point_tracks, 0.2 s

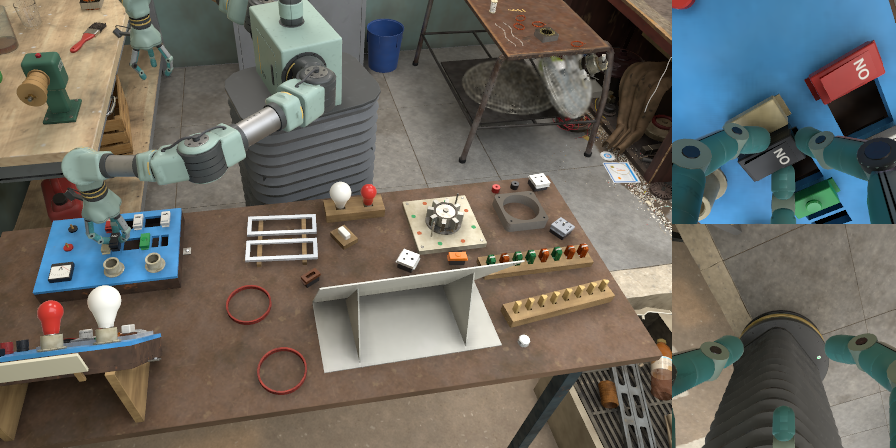R -571 -486 1675, 0 67 74, 67 -55 49, 66, tips 0 -41 147, 36 20 147, -35 20 147. L -570 30 1369, 0 68 73, -15 -73 67, 22, tips 0 18 146, 17 -11 146, -17 -11 146. Base. Camera 1903, 1 -68 -73
0: (143.4, 33.3, 1.586)
1: (142.0, 74.5, 1.654)
2: (165.1, 63.4, 1.696)
3: (0.000, -0.041, 0.147)
4: (0.036, 0.020, 0.147)
5: (-0.035, 0.020, 0.147)
10: (98.5, 201.4, 1.281)
11: (114.7, 228.5, 1.383)
12: (112.4, 240.6, 1.354)
13: (0.000, 0.018, 0.146)
14: (0.017, -0.011, 0.146)
15: (-0.017, -0.011, 0.146)
base: (0.000, 0.000, 0.000)

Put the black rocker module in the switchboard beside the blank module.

0: (143.3, 33.4, 1.586)
1: (141.9, 74.6, 1.653)
2: (165.0, 63.5, 1.696)
4: (0.036, 0.021, 0.147)
5: (-0.036, 0.020, 0.147)
10: (98.8, 202.1, 1.282)
11: (114.6, 231.1, 1.379)
12: (113.2, 239.0, 1.361)
13: (0.000, 0.017, 0.146)
14: (0.013, -0.010, 0.145)
15: (-0.013, -0.010, 0.145)
